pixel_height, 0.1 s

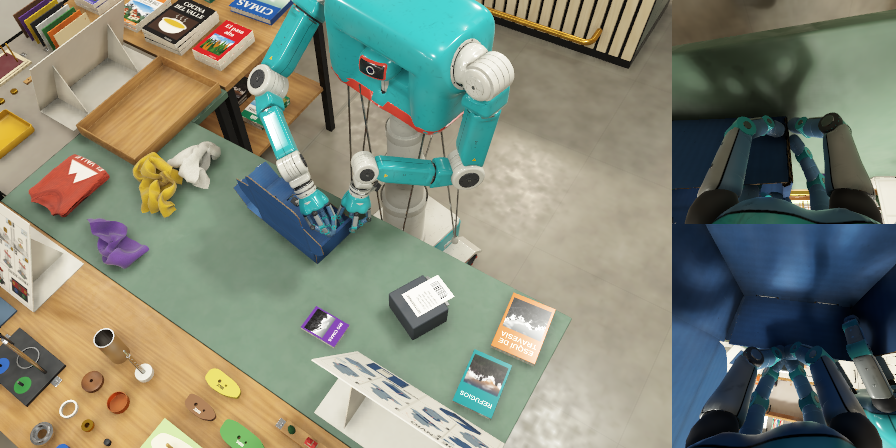R -139 1419 950, 41 74 -53, 91 -36 19, 0, tips 0 -5 123, 6 0 122, 0 8 125, -7 0 124. L -79 1473 1005, -24 94 -24, 97 24 0, 14, tips 0 15 119, 9 0 117, 0 -13 119, -15 0 120. Base. Camera 1501, -7 82 57, 100 8 0

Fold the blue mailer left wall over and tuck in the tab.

R328234061504500503500t500506497i492500497m500486493r512500494 L350224028500500500486t500487492i483500487m500522484r523500484 B500500500
